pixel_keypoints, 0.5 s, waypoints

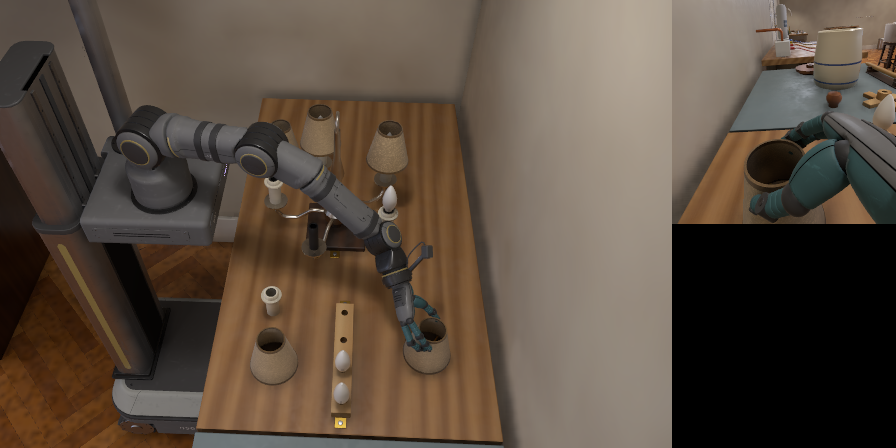R 198 222 1226, 70 64 31, -37 70 -61, 61, tips 13 6 104, 17 80 106, 3 78 105. Base. Camera 1165, 1 -65 -76

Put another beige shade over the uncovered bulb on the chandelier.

R557457451601514435583544445t500507500i500500500m500493500 B500500500
